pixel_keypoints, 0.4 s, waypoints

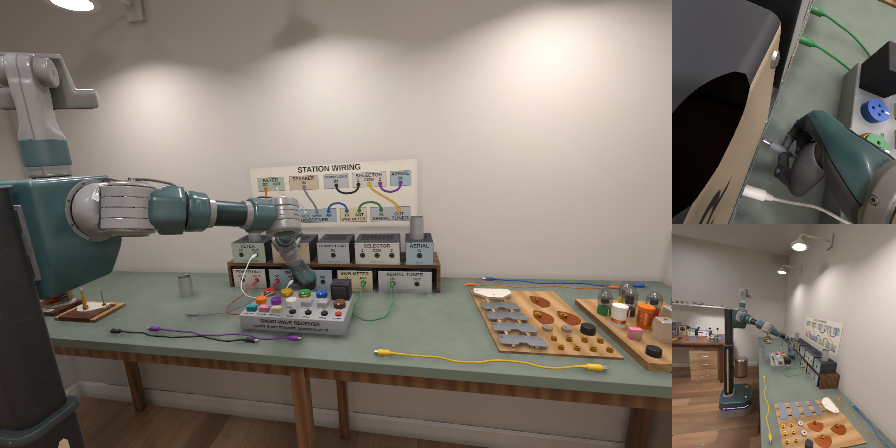R -129 253 1257, -21 80 57, 90 38 -21, 0, tips 17 36 105, 19 55 108, 6 46 62, -10 43 56, -22 42 50. Base. Camera 529, -6 -98 -21

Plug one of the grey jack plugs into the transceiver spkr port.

R471561499464592499469595499t505521486i505481486m500500499r500501500l500500500 B500500500
